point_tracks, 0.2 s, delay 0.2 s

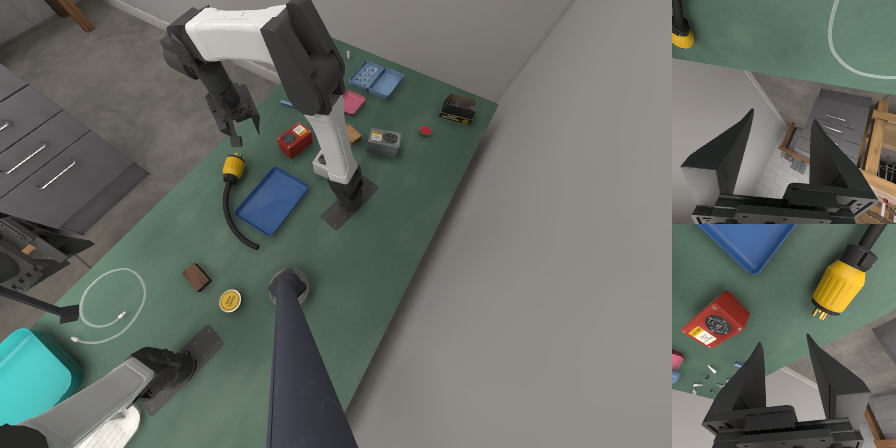R -252 -255 641, -3 16 99, -91 41 -10, 57. L -557 66 478, -12 -39 91, -82 56 13, 75. Camera 619, 0 -36 -93
0: (228.5, 105.3, 0.522)
1: (259.5, 128.9, 0.645)
2: (234.0, 138.8, 0.637)
10: (5.0, 291.5, 0.368)
11: (59.0, 265.7, 0.484)
12: (88.9, 241.7, 0.472)

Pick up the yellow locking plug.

0: (208.1, 133.7, 0.505)
1: (244.9, 149.7, 0.626)
2: (217.3, 153.8, 0.624)
10: (30.7, 271.9, 0.383)
11: (72.0, 229.4, 0.482)
12: (108.5, 222.2, 0.468)
